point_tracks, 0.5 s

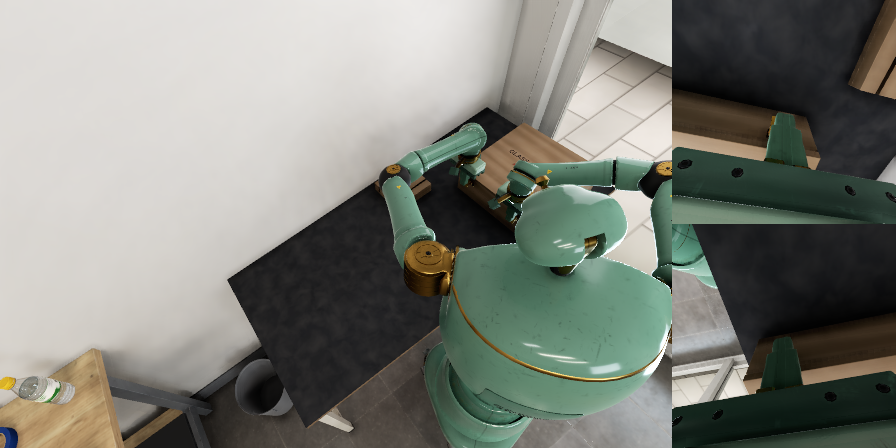R 559 -23 1190, 19 53 83, -56 -63 53, 0. L 448 -151 1297, 17 54 82, -56 -64 53, 0. Base. Camera 1203, -19 -53 -83
0: (517.2, 193.8, 1.090)
1: (511.7, 217.9, 1.185)
2: (506.6, 214.0, 1.195)
10: (467.2, 156.4, 1.198)
11: (460.9, 178.4, 1.303)
12: (465.1, 181.7, 1.292)
base: (0.000, 0.000, 0.000)

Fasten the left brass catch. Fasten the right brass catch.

0: (524.6, 187.6, 1.092)
1: (518.5, 212.0, 1.186)
2: (513.4, 208.2, 1.197)
10: (474.5, 151.3, 1.201)
11: (467.9, 173.5, 1.305)
12: (472.2, 176.8, 1.295)
base: (0.000, 0.000, -0.002)
